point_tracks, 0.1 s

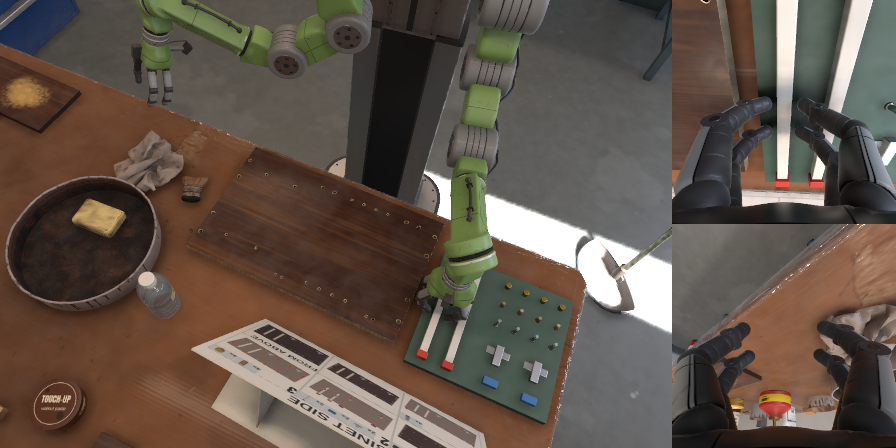R -474 -346 1297, -33 60 73, 50 77 -41, 72, tips 18 -44 146, 18 44 146, -18 44 146, -18 -44 146. L 226 176 1093, -3 50 87, 91 37 -18, 27, tips 18 22 146, 18 -21 147, -18 -21 147, -18 21 147. Base. Camera 1064, 3 -49 -87
0: (153.8, 48.8, 1.209)
1: (144.7, 77.1, 1.316)
2: (157.1, 100.5, 1.278)
3: (0.018, -0.044, 0.146)
4: (0.018, 0.044, 0.146)
5: (-0.018, 0.044, 0.146)
6: (-0.018, -0.044, 0.146)
10: (452.1, 282.2, 0.989)
11: (449.7, 308.4, 1.089)
12: (429.2, 299.7, 1.097)
13: (0.018, 0.022, 0.146)
14: (0.018, -0.021, 0.147)
15: (-0.018, -0.021, 0.147)
16: (-0.018, 0.021, 0.147)
base: (0.000, 0.000, 0.000)

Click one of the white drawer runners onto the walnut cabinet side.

0: (153.7, 48.9, 1.209)
1: (144.6, 77.1, 1.316)
2: (157.1, 100.7, 1.278)
10: (451.9, 282.1, 0.989)
11: (447.5, 307.4, 1.090)
12: (431.0, 300.4, 1.096)
13: (0.018, 0.017, 0.146)
14: (0.018, -0.016, 0.147)
15: (-0.018, -0.016, 0.147)
16: (-0.018, 0.016, 0.147)
